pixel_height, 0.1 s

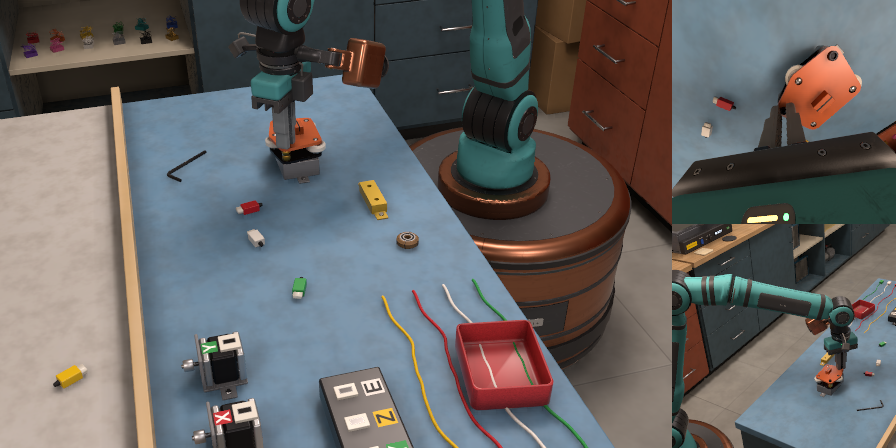R -95 626 1150, 0 100 0, 41 0 91, 8. Camera 698, -1 57 82, 100 2 0

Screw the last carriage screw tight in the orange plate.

R285138072499571500492
